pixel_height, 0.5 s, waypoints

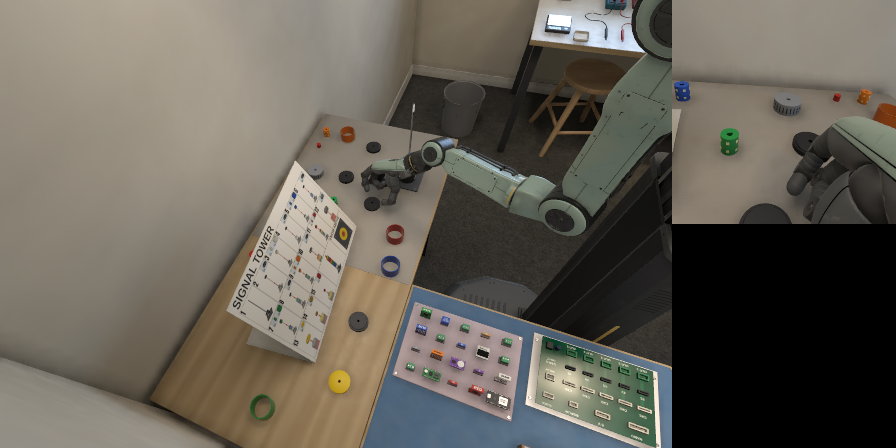R 36 929 738, -32 91 -27, -65 0 76, 36, tips 20 18 136, 20 94 138, 8 53 90, -13 48 80. Base. Camera 960, -8 82 57, 100 9 0

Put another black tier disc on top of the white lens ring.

R371202010500500500500t500500500i500500500m500500500r500500500 B500500500
